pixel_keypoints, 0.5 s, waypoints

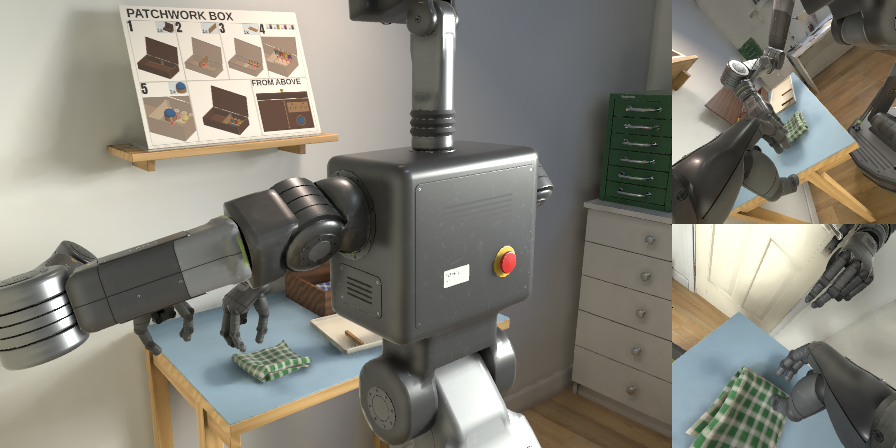R -175 237 1213, 5 96 28, -80 21 -57, 27, tips 15 26 124, 24 68 126, 6 68 125, -10 40 66, -21 39 59. L -296 208 1070, 20 90 39, -76 39 -51, 40, tips 15 -19 124, 24 -74 125, 6 -75 125, -10 -40 66, -21 -39 59. Base. Camera 604, -2 -97 -26

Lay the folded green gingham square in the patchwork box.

R407627507420702506403713509t500500500i499500500m500500500r500500500l500500500 L314585500319684499352658501t500500500i500500500m500500500r500500500l500500500 B500500500
